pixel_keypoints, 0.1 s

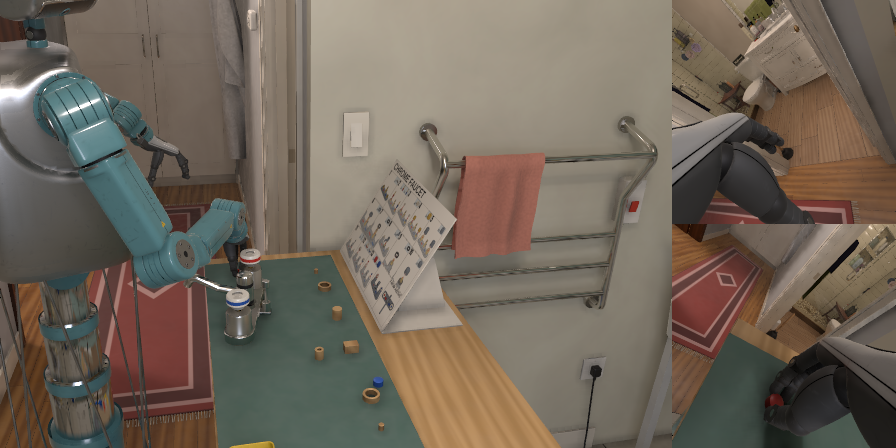R -252 114 1643, -2 91 41, 12 -40 91, 13, tips 15 33 125, 24 60 126, 7 62 125. L -479 -128 1851, -2 92 39, -71 27 -66, 96, tips 15 12 123, 21 -106 124, 4 -106 125. Base. Camera 780, 2 -92 -39

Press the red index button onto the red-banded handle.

R398499499400567503401561496t501509497i499496499m500496499 L329371500 B500500500
